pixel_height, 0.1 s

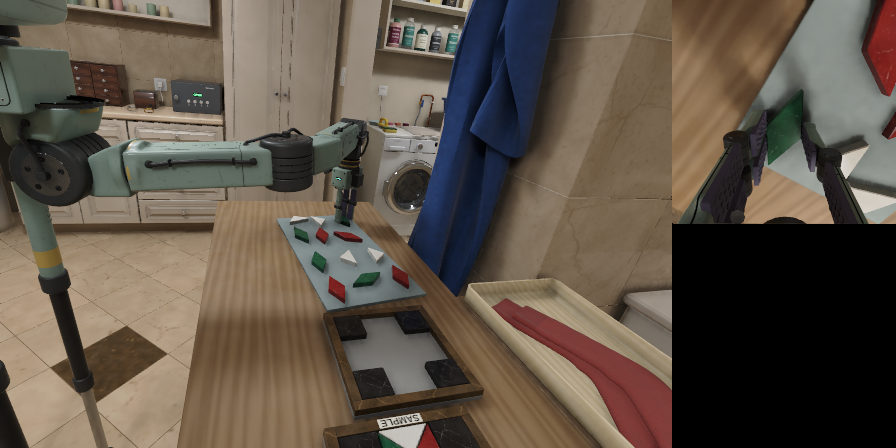R 60 389 957, 0 100 0, -59 0 -81, 33. Base. Camera 422, 4 40 91, 99 -10 0

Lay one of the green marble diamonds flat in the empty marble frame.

R342211042500500500492
